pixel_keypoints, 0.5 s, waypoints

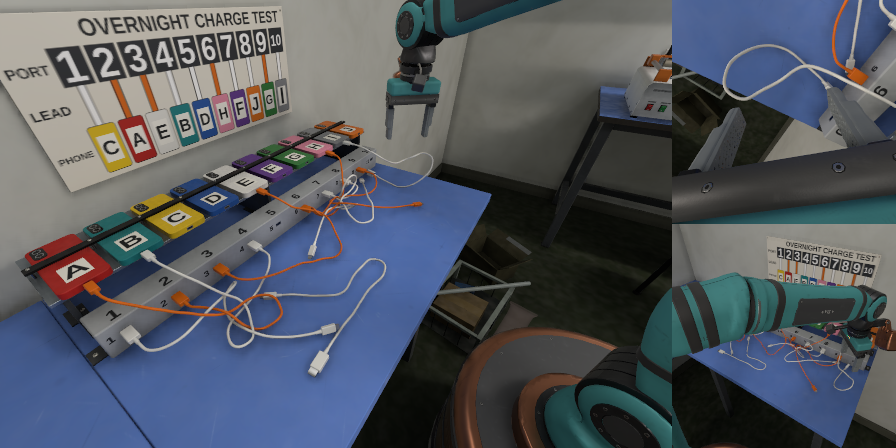R 176 -227 740, 1 79 62, -99 8 -9, 80. Camera 403, -2 -80 -59

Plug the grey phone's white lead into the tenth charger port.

R577289485590375444553362526
